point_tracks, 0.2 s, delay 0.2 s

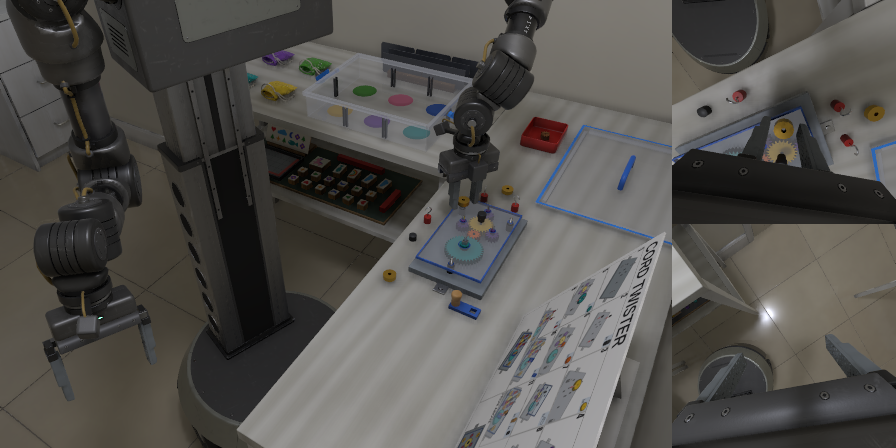R -333 219 841, 8 90 42, -81 30 -51, 110. L 268 -51 1192, 5 76 64, 94 -25 23, 37. Base. Camera 789, -4 -77 -64
0: (88.7, 302.6, 0.790)
1: (152.4, 352.7, 0.874)
2: (63.6, 391.1, 0.808)
10: (468.9, 150.3, 1.114)
11: (474.9, 195.4, 1.198)
12: (450.7, 202.1, 1.185)
base: (0.000, 0.000, 0.000)

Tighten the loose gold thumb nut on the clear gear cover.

0: (88.5, 302.4, 0.790)
1: (152.3, 352.5, 0.874)
2: (63.6, 390.9, 0.808)
10: (468.7, 150.4, 1.114)
11: (464.3, 196.2, 1.198)
12: (460.9, 201.5, 1.185)
